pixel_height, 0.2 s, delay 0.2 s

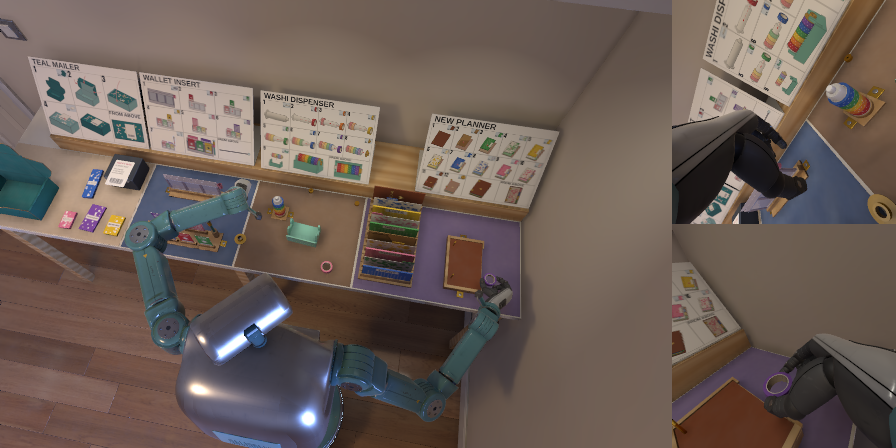R 528 1404 480, -10 57 81, 99 0 12, 22, tips 15 21 124, 15 71 125, 7 44 68. L -339 1316 746, -34 94 6, -17 0 -98, 34, tips 15 -13 125, 15 -80 126, 6 -44 74. Base. Camera 1482, 0 90 44, 100 0 0

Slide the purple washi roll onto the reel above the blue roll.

R466264125500482500485t501519496i502483496m500500496 L239199166500500500501t500500500i500500500m500500500 B500500500
